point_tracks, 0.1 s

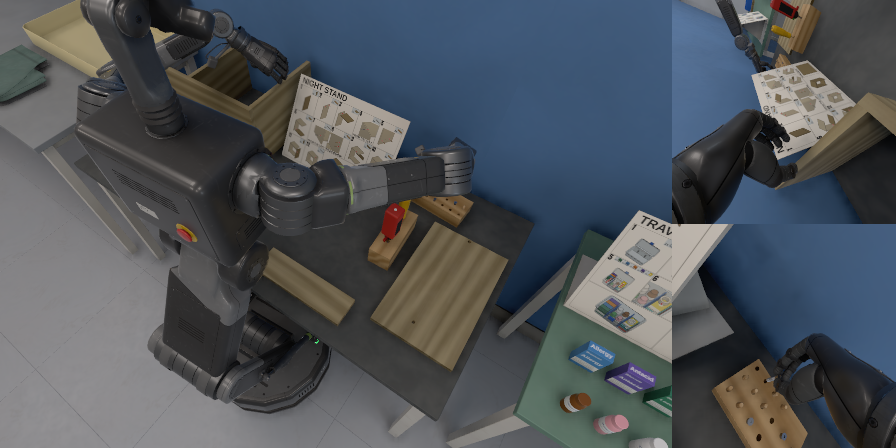R 342 -165 1257, 0 57 82, 23 -80 55, 1, tips 15 36 123, 24 53 125, 6 52 124, -10 43 56, -22 41 51. L -200 -475 1233, 23 11 97, -84 -48 26, 34, tips 14 -22 124, 22 -71 126, 4 -71 125, -13 -71 122, -27 -74 109. Base. Camera 1050, 0 -56 -83
0: (448.0, 145.9, 1.158)
1: (439.0, 175.0, 1.252)
2: (439.4, 170.3, 1.263)
3: (0.015, 0.036, 0.123)
4: (0.024, 0.053, 0.125)
5: (0.006, 0.052, 0.124)
6: (-0.010, 0.043, 0.056)
7: (-0.022, 0.041, 0.051)
10: (256.8, 55.4, 1.117)
11: (266.1, 72.1, 1.240)
12: (279.6, 78.6, 1.226)
13: (0.014, -0.022, 0.124)
14: (0.022, -0.071, 0.126)
15: (0.004, -0.071, 0.125)
16: (-0.013, -0.071, 0.122)
17: (-0.027, -0.074, 0.109)
base: (0.000, 0.000, 0.000)

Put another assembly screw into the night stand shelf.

0: (448.4, 146.9, 1.157)
1: (439.3, 175.9, 1.250)
2: (439.8, 171.3, 1.261)
3: (0.015, 0.042, 0.122)
4: (0.023, 0.050, 0.124)
5: (0.006, 0.049, 0.123)
6: (-0.010, 0.044, 0.056)
7: (-0.021, 0.042, 0.051)
10: (256.8, 55.4, 1.117)
11: (266.1, 72.1, 1.240)
12: (279.6, 78.7, 1.226)
13: (0.015, -0.022, 0.124)
15: (0.004, -0.071, 0.126)
